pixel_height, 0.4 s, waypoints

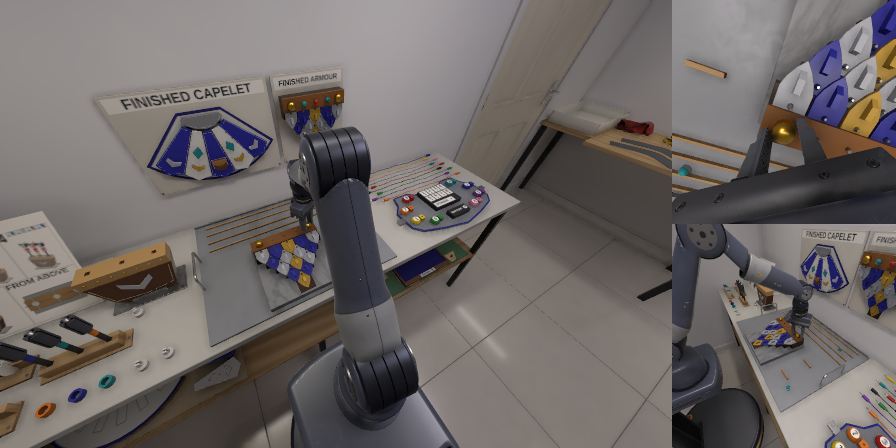R -105 590 570, -1 100 -1, -42 -1 -91, 34. Base. Camera 675, 0 72 70, 100 0 0

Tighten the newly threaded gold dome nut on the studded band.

R306223085501396501500 B500500500
